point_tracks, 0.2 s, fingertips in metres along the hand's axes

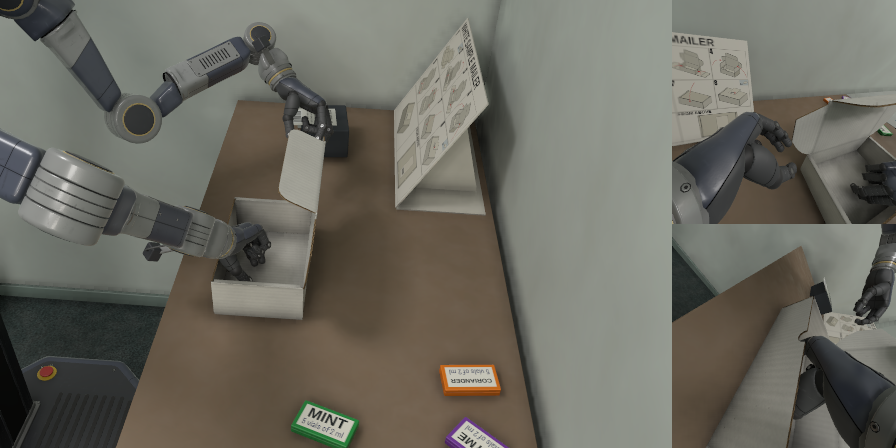R -153 89 1289, 39 72 58, 7 -65 76, 50, tips 13 16 124, 20 79 124, 6 83 125, -10 41 65, -21 39 58. L -62 -160 1380, -7 99 -12, -99 -6 9, 24, tips 15 -27 124, 24 -66 125, 6 -66 125, -10 -40 66, -21 -39 59. Base. Camera 895, 4 -78 -62
0: (220.8, 225.0, 1.220)
1: (249.2, 284.9, 1.262)
2: (255.2, 258.4, 1.316)
3 thumb: (0.013, 0.016, 0.124)
4 index: (0.020, 0.079, 0.124)
5 middle: (0.006, 0.083, 0.125)
6 ring: (-0.010, 0.041, 0.065)
7 little: (-0.021, 0.039, 0.058)
10: (308.3, 83.6, 1.395)
11: (292.7, 141.5, 1.383)
12: (314.7, 142.6, 1.378)
13 thumb: (0.015, -0.027, 0.124)
14 index: (0.024, -0.066, 0.125)
15 middle: (0.006, -0.066, 0.125)
16 ring: (-0.010, -0.040, 0.066)
17 little: (-0.021, -0.039, 0.059)
base: (0.000, 0.000, 0.000)

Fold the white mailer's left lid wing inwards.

0: (221.8, 231.9, 1.228)
1: (249.2, 293.1, 1.266)
2: (255.6, 264.8, 1.325)
3 thumb: (0.015, 0.012, 0.124)
4 index: (0.024, 0.082, 0.125)
5 middle: (0.006, 0.082, 0.125)
7 little: (-0.021, 0.040, 0.058)
10: (312.9, 84.3, 1.404)
11: (299.6, 140.9, 1.380)
12: (321.9, 141.9, 1.383)
13 thumb: (0.015, -0.028, 0.124)
14 index: (0.023, -0.065, 0.125)
17 little: (-0.022, -0.039, 0.060)
